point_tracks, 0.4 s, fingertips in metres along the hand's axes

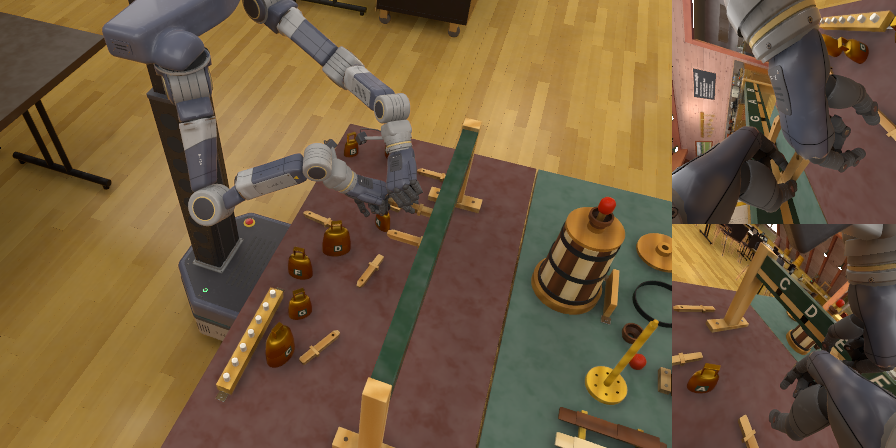R 102 -33 1457, 16 65 74, 99 -14 -9, 18, tips 15 24 125, 15 70 126, 6 43 74, -10 40 65, -22 39 60. L 185 -45 1376, 51 71 48, 36 -69 63, 6, tips 15 -31 124, 16 -60 125, 7 -45 63, -10 -43 56, -22 -42 51. Base. Camera 1256, 0 -66 -75
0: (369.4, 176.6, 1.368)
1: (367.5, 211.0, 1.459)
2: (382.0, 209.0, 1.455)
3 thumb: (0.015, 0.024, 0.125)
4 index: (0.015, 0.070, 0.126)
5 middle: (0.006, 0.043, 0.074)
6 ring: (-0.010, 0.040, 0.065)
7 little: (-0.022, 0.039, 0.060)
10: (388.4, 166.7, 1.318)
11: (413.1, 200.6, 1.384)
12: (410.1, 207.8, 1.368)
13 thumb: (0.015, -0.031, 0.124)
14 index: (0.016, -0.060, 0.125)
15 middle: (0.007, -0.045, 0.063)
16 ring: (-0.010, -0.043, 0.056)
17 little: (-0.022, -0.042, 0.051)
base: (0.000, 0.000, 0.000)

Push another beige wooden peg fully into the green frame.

0: (382.5, 182.0, 1.360)
1: (379.3, 216.1, 1.451)
2: (394.2, 214.2, 1.447)
5 middle: (0.005, 0.044, 0.075)
6 ring: (-0.010, 0.040, 0.066)
7 little: (-0.021, 0.039, 0.060)
10: (395.2, 168.5, 1.314)
11: (419.8, 201.9, 1.382)
12: (416.5, 210.3, 1.363)
13 thumb: (0.016, -0.028, 0.124)
14 index: (0.016, -0.063, 0.126)
17 little: (-0.021, -0.042, 0.051)
